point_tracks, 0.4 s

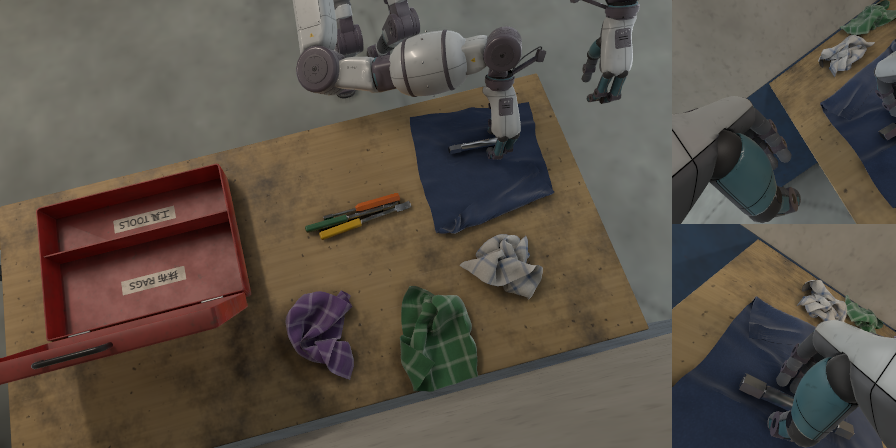R 414 -221 1305, 3 29 96, 10 95 -29, 36, tips 21 30 153, 30 86 155, 6 87 154. L 621 -336 1216, 5 37 93, -16 -91 37, 36, tips 21 -30 153, 30 -86 155, 6 -86 154. Base. Camera 2020, -4 -29 -96
0: (508.0, 115.4, 1.190)
1: (492.0, 128.3, 1.313)
2: (496.1, 147.9, 1.297)
3: (0.021, 0.030, 0.153)
4: (0.030, 0.086, 0.155)
5: (0.006, 0.087, 0.154)
10: (614.0, 50.6, 1.105)
11: (586.9, 75.3, 1.227)
12: (595.0, 94.1, 1.206)
13: (0.021, -0.030, 0.153)
14: (0.030, -0.086, 0.155)
15: (0.006, -0.086, 0.154)
base: (0.000, 0.000, 0.000)

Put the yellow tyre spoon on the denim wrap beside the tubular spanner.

0: (509.7, 112.3, 1.175)
1: (493.3, 125.6, 1.298)
2: (497.5, 145.4, 1.282)
3: (0.021, 0.029, 0.153)
10: (614.1, 50.7, 1.105)
11: (586.9, 75.3, 1.227)
12: (595.0, 94.2, 1.206)
13: (0.021, -0.029, 0.153)
14: (0.030, -0.087, 0.154)
15: (0.006, -0.087, 0.154)
